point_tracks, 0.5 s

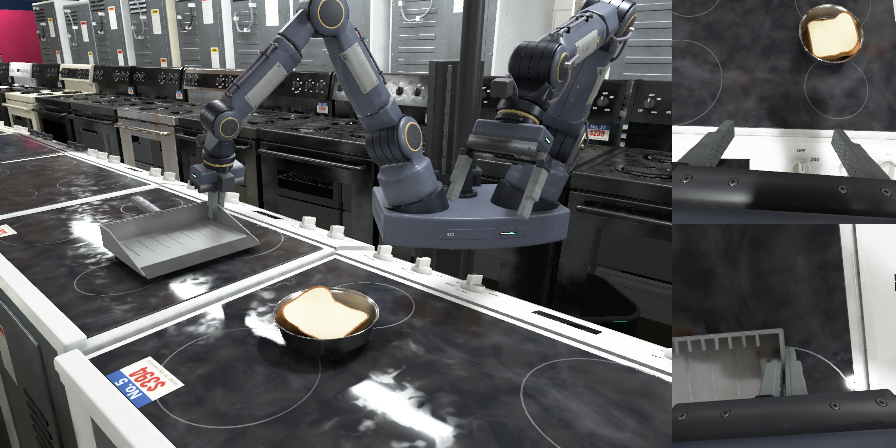R -277 -25 1166, -17 85 50, 73 -23 64, 3. L 229 -34 767, -36 93 -4, -68 -23 69, 110. Camera 394, -1 -94 -33
0: (217.3, 164.6, 1.105)
1: (210.0, 213.0, 1.159)
2: (218.8, 210.8, 1.173)
10: (513.6, 126.8, 0.772)
11: (450.2, 192.1, 0.812)
12: (526.9, 209.5, 0.722)

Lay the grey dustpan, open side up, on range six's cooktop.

0: (217.8, 171.0, 1.111)
1: (203.0, 221.2, 1.151)
2: (227.1, 215.1, 1.191)
10: (513.6, 126.5, 0.772)
11: (450.2, 191.7, 0.813)
12: (526.8, 209.2, 0.723)
